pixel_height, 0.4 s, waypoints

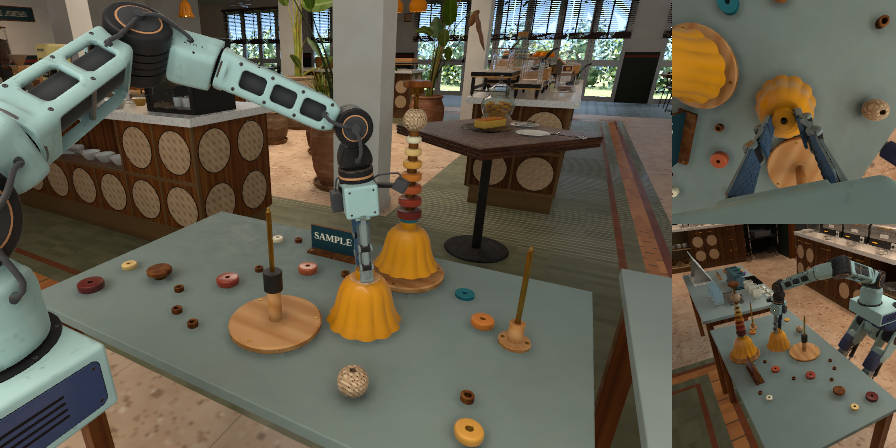R 54 398 756, 10 100 2, 13 0 -99, 37. Base. Camera 524, 0 38 93, 100 0 0

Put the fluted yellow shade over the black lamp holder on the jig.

R354194285500486499490 B500500500
